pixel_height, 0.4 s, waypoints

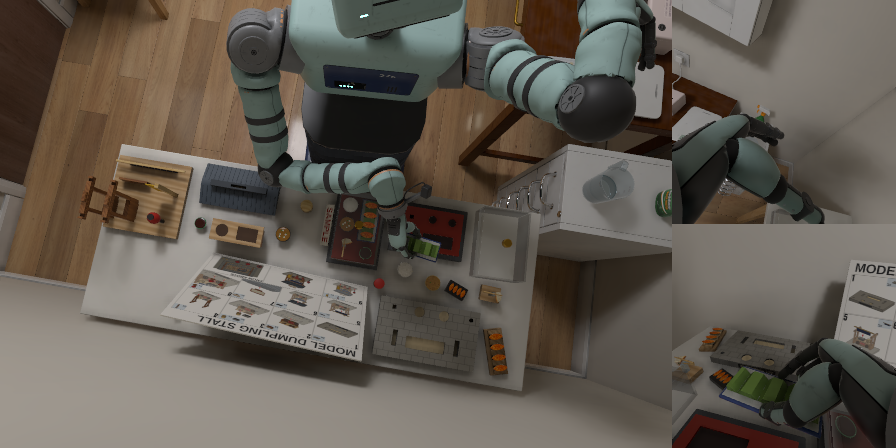R 189 1049 96, 60 77 -21, -32 0 -95, 21, tips 13 16 105, 14 63 106, 5 37 53. L 487 690 369, 0 38 -92, -91 -38 -16, 81, tips 13 10 103, 18 -89 104, 3 -90 105. Base. Camera 1184, 0 99 14, 100 0 0

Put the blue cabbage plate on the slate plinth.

R435238082500486499485t502524493i502477493m500500501 L628061494500500500500t500500500i500500500m500500500 B500500500
